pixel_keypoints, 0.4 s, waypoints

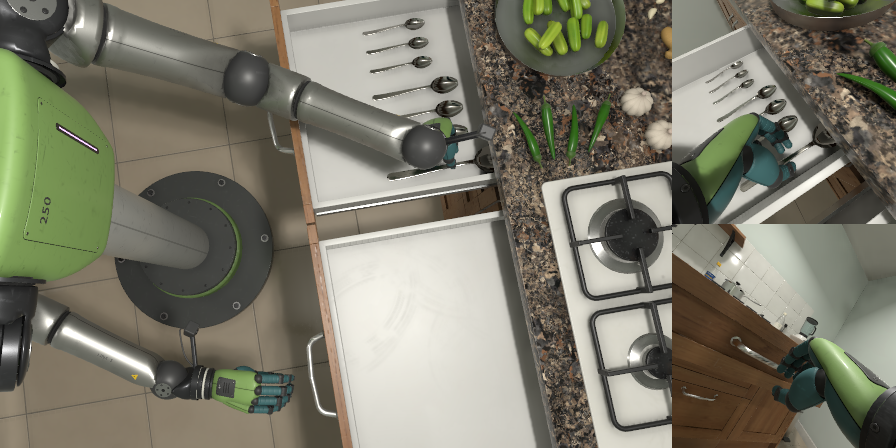R -106 311 1131, 78 12 62, 62 1 -78, 19, tips 15 30 124, 21 64 125, 4 64 125, -12 65 122, -28 67 109. L 232 -136 1138, 38 44 81, 1 88 -48, 20, tips 15 -30 124, 24 -64 125, 6 -64 125, -10 -40 66, -21 -39 60. Camera 1196, 0 -13 -99

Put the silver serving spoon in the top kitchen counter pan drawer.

R397730516442725517455731513t500500500i500500500m500500500r500500500 L600358534614420531611394533t500500500i500500500m500500500r500500500l500500500
